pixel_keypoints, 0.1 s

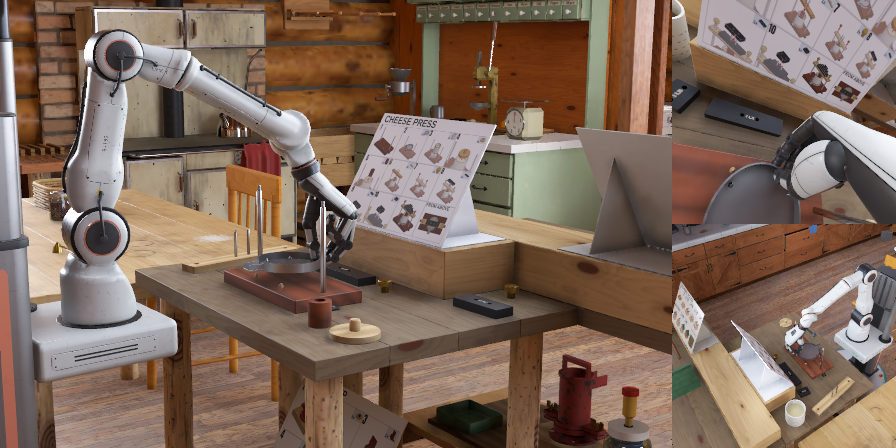R -34 73 2253, -22 97 13, 95 18 24, 0, tips 21 56 176, 34 74 177, 8 73 177, -15 61 80, -31 59 72. Base. Camera 567, 0 -98 -18

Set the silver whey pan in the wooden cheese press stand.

R496470500480545500488547500t503529487i497488495m500486492r500500500l501500500
